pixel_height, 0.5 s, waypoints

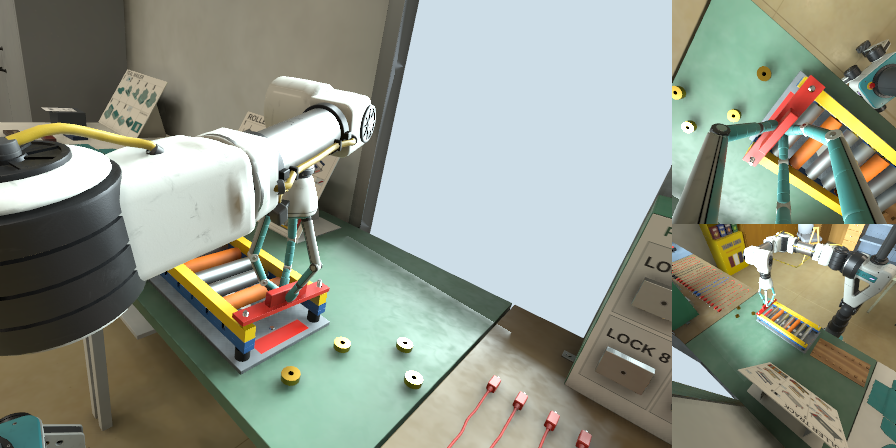R -35 354 533, 2 100 1, -82 1 57, 7, tips 0 -17 199, 1 5 199, -8 4 198. Base. Camera 453, 6 38 92, 99 -16 0

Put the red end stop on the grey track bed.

R280291098500499500503t500523491i487477489m508490496 B500500500
